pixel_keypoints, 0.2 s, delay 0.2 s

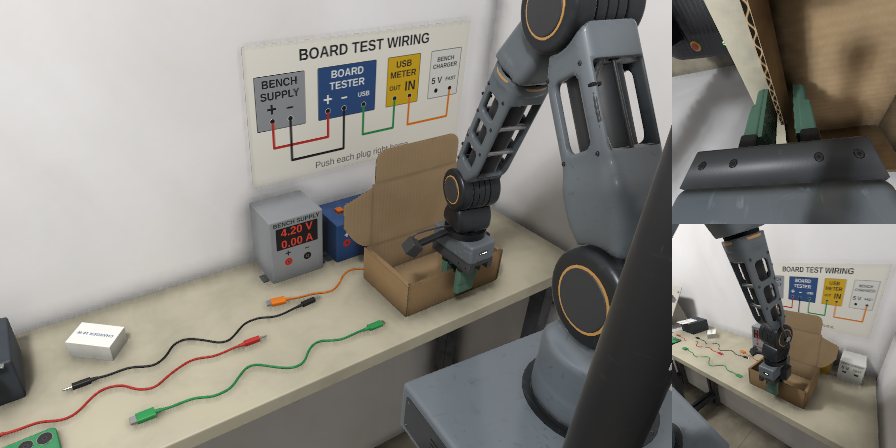R 219 101 967, 0 86 52, -51 -45 74, 21. Base. Camera 623, 0 -86 -51

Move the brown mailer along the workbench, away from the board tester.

R628497501625590503613575498 B500500500
